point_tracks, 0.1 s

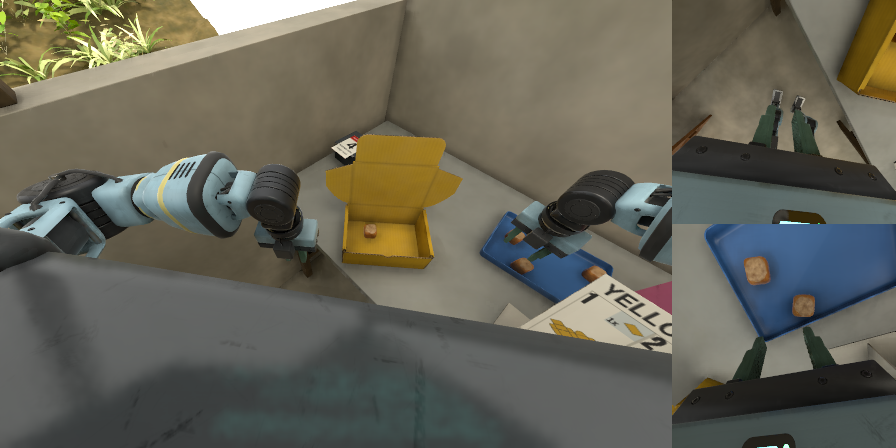R 457 57 552, 14 48 86, 57 68 -47, 52. L -92 73 513, 1 56 83, 99 8 -6, 24. Base. Camera 588, 0 -56 -83
0: (555.2, 222.5, 0.448)
1: (507.0, 235.8, 0.569)
2: (535.1, 257.0, 0.535)
10: (285.0, 226.1, 0.413)
11: (304.5, 255.8, 0.511)
12: (285.5, 254.0, 0.514)
base: (0.000, 0.000, 0.000)

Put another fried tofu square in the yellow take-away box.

0: (573.2, 226.5, 0.449)
1: (523.1, 238.8, 0.570)
2: (550.7, 261.6, 0.534)
10: (284.8, 226.2, 0.414)
11: (304.3, 255.8, 0.512)
12: (285.3, 254.1, 0.514)
